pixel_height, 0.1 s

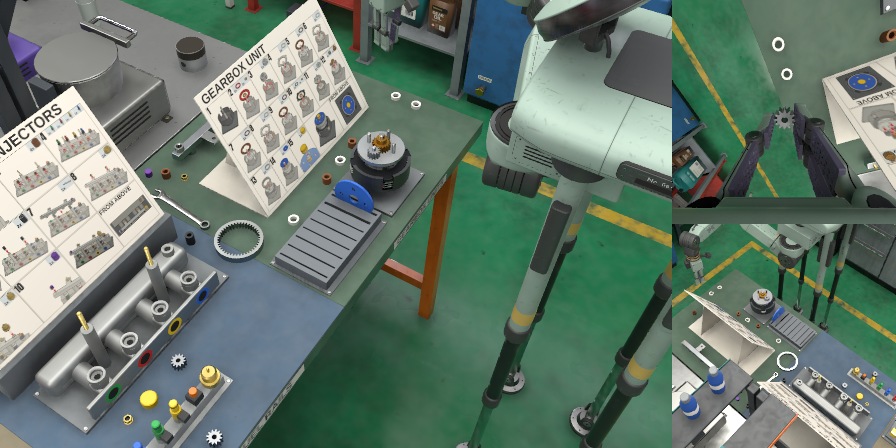R 112 993 1413, -1 100 1, -80 0 -60, 25. Base. Camera 1143, -1 77 64, 100 1 0

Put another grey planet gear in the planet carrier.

R391033178499514499475 B500500500
